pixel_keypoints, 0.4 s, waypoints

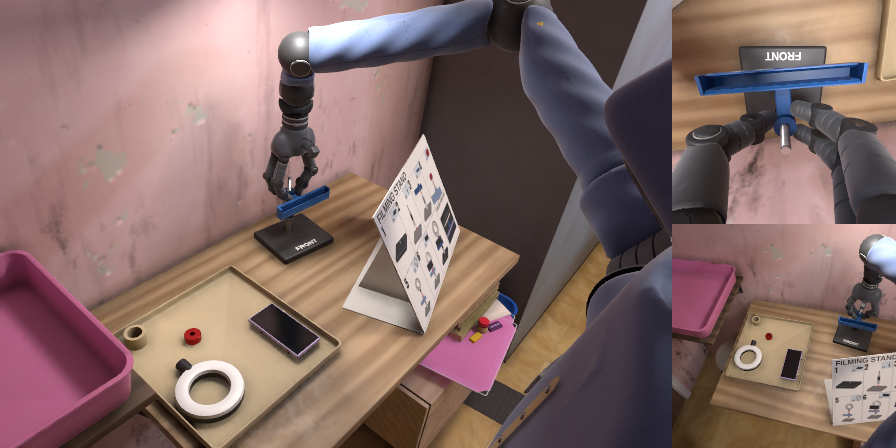R -111 -82 1310, -10 81 58, -79 29 -54, 16, tips 0 -20 176, 15 16 178, -15 21 178. Base. Camera 851, 8 -81 -58

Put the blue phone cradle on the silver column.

R457384500462446502446453498t500494500i500506500m500506500 B500500500
